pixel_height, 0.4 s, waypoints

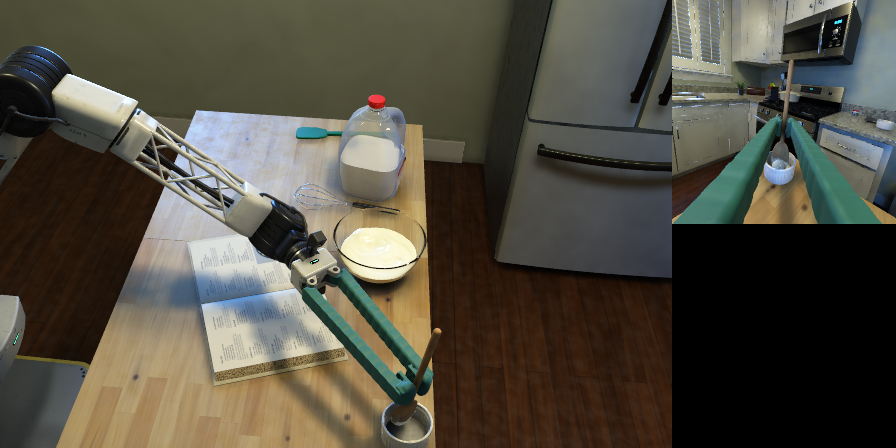R 157 985 779, 59 12 -80, -81 2 -59, 9. Camera 1128, 2 64 77, 100 -3 0

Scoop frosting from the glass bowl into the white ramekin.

R407383135498501499491
